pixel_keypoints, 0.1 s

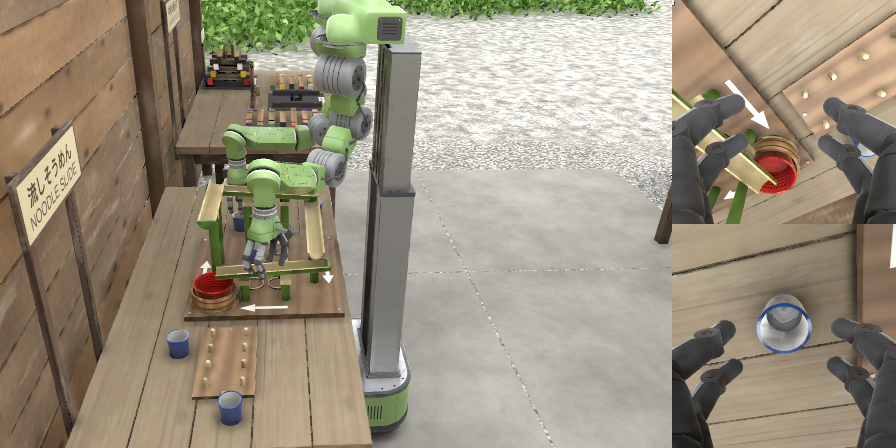R -346 -71 2220, -2 88 47, -10 46 -88, 75, tips 19 -46 147, 18 46 147, -18 46 147, -18 -45 147. L -181 109 1618, -3 88 47, -53 39 -75, 62, tips 18 39 146, 18 -39 146, -18 -39 146, -18 39 146. Base. Camera 1086, 3 -88 -47

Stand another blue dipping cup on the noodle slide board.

R402425501406464499400479503t500501500i500499500m500500500r500501500 L429501500419572498441550502t500499500i500500500m500500500r500500500 B500500500
